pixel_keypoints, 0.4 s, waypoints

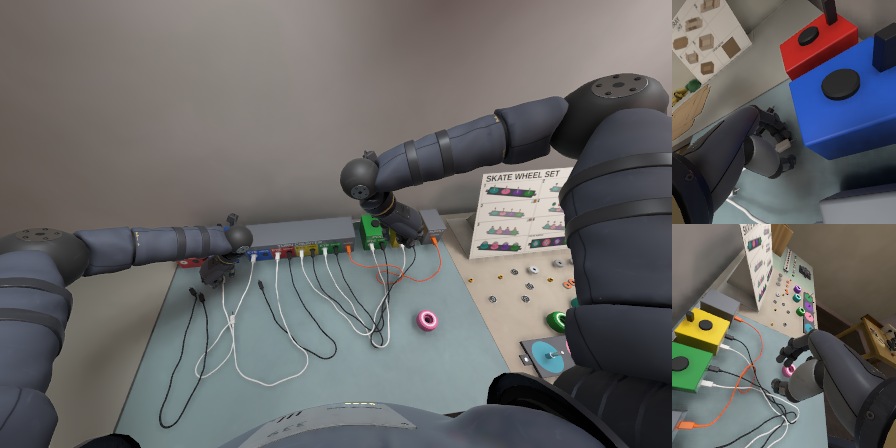R 151 33 558, 1 60 80, 99 8 -7, 25, tips 15 27 125, 24 67 125, 6 67 125, -10 41 66, -22 40 59. L -361 170 725, -2 61 80, 95 -23 20, 27, tips 14 -27 124, 24 -69 125, 6 -68 125, -10 -40 64, -21 -39 57. Base. Head -7 50. Camera 681, 0 -64 -77

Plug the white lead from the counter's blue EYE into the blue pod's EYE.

R571471500548517501569519500t500500500i500501500r500500500l500500500 L365550438390577445377580450t499499500i500502500m500501500r500500502l500500502 B500500500
